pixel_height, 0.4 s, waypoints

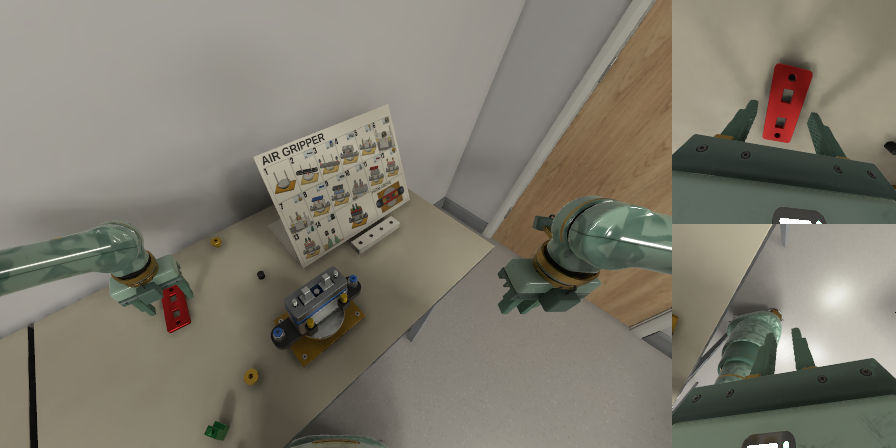R 321 451 207, 0 100 0, 100 0 1, 23. L -378 565 272, 0 100 0, 86 0 52, 70. Base. Head 0 48. Camera 593, 0 74 67, 100 0 0

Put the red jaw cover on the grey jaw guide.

R514305142 L172303014500500500500 B500500500
